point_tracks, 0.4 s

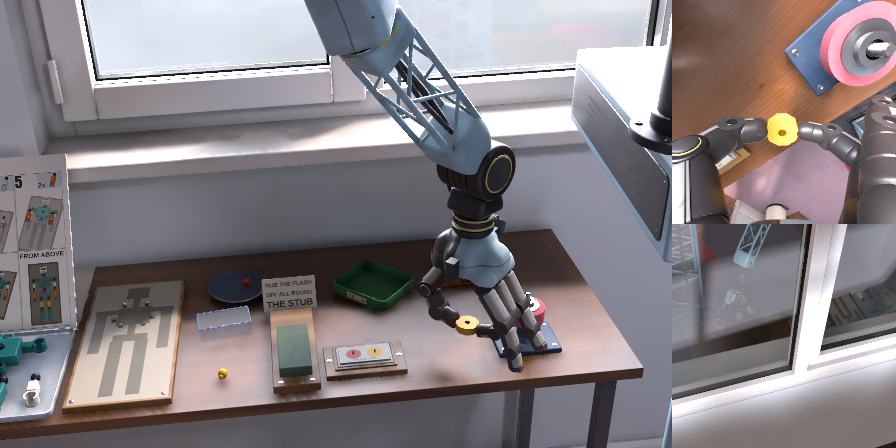R 204 162 1284, 4 88 48, 80 26 -54, 29, tips 0 -29 158, 30 104 173, 0 23 160, -30 95 176. Camera 824, -4 -87 -48
0: (470.3, 261.3, 1.227)
1: (453.5, 322.6, 1.297)
2: (481.4, 333.1, 1.271)
3: (0.000, -0.029, 0.158)
4: (0.030, 0.104, 0.173)
5: (0.000, 0.023, 0.160)
6: (-0.030, 0.095, 0.176)

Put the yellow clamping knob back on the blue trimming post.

0: (472.5, 237.9, 1.208)
1: (458.6, 304.4, 1.271)
2: (480.4, 308.5, 1.259)
3: (0.000, -0.025, 0.156)
4: (0.030, 0.108, 0.171)
5: (0.000, 0.018, 0.158)
6: (-0.030, 0.094, 0.176)
